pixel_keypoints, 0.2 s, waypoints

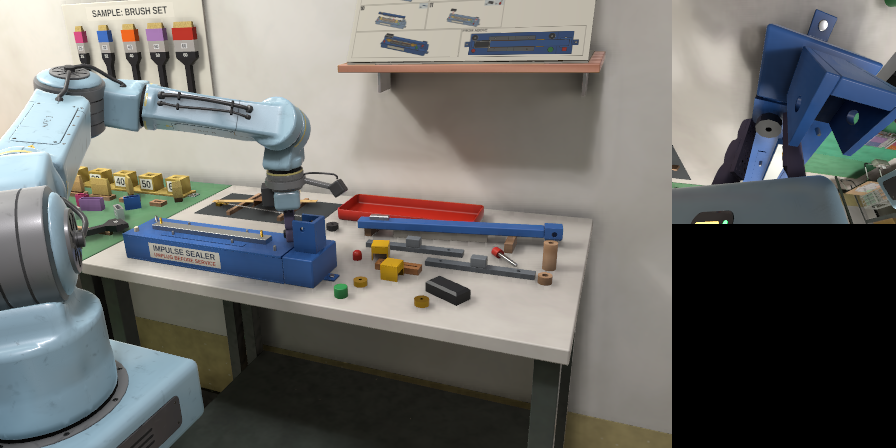R -81 18 1063, 6 93 35, 6 35 -93, 32. Base. Camera 454, -5 -93 -35

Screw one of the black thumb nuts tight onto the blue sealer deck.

R452416501451506499465518504 B500500500
